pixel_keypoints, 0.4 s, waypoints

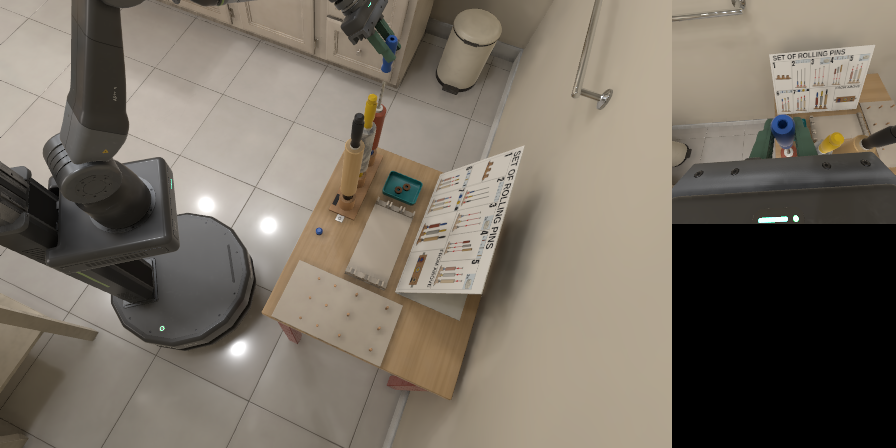R 121 -376 849, 66 54 53, -39 84 -37, 24. Base. Camera 1092, 4 -38 -92

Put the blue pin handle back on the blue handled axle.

R518217581551273570548282581 B500500500
